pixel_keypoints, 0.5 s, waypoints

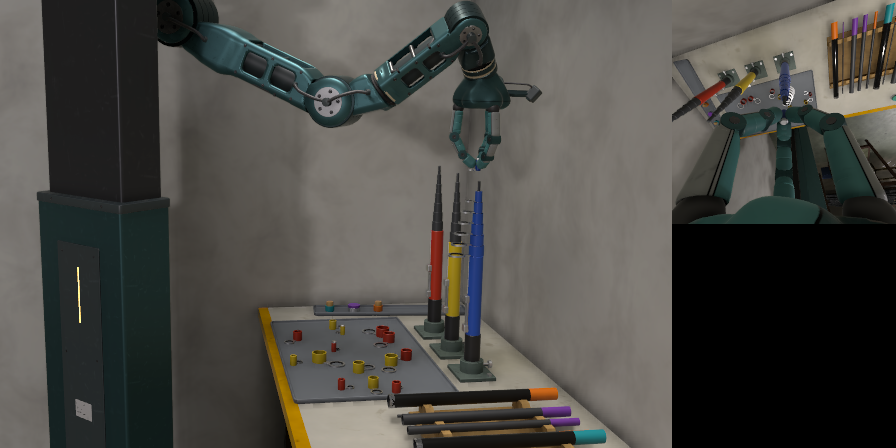R 254 -114 1530, -2 98 18, -59 13 -80, 5, tips 0 -11 151, 10 6 151, -9 5 152. Base. Camera 548, 1 -99 -17

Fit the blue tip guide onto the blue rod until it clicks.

R645312501644412499640412502t500507497i491495495m510495495 B500500500
